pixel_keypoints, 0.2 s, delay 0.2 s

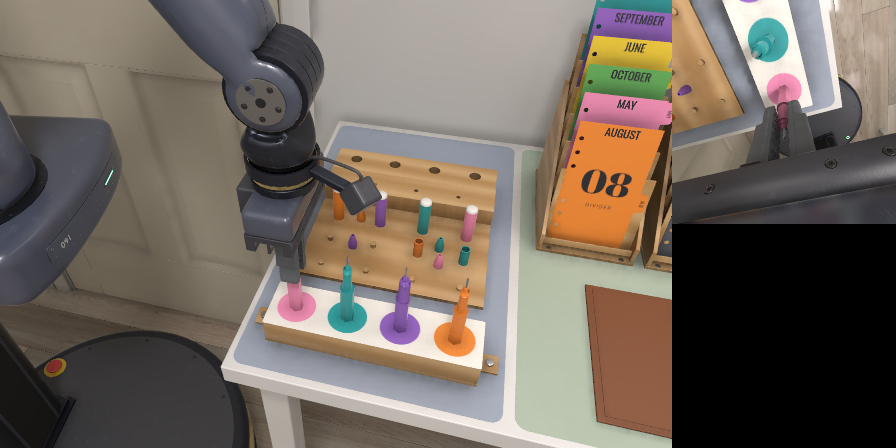R -47 45 588, 1 73 68, -26 66 -70, 12. Base. Camera 537, -2 -73 -69

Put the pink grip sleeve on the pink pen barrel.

R447435504463541512450586494 B500500500
